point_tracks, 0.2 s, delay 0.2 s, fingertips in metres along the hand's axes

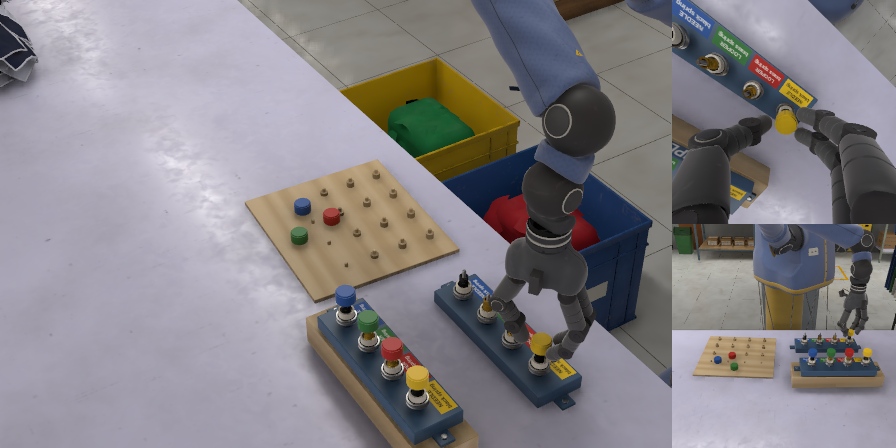R 289 160 1590, 5 78 62, 88 25 -39, 31, tips 0 -27 176, 15 26 178, -15 26 178. Base. Camera 2124, -4 -78 -62
0: (544.4, 272.1, 1.515)
1: (522.0, 330.7, 1.600)
2: (556.1, 341.1, 1.580)
3 thumb: (0.000, -0.027, 0.176)
4 index: (0.015, 0.026, 0.178)
5 middle: (-0.015, 0.026, 0.178)
base: (0.000, 0.000, 0.000)

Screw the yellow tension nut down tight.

0: (545.3, 273.0, 1.514)
1: (523.3, 341.4, 1.583)
2: (556.0, 332.7, 1.593)
base: (0.000, 0.000, -0.001)
